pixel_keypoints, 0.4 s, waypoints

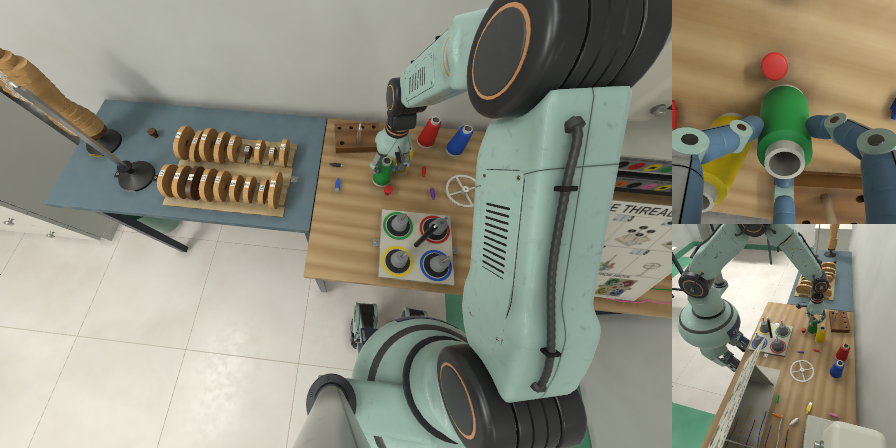R 152 -180 775, 0 37 93, -92 -37 15, 40, tips 0 -27 147, 24 15 146, -24 14 146. Base. Camera 740, 0 -36 -93

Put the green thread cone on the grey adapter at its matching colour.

R559363474557408479542402476t500511496i486491494m513492494 B500500500
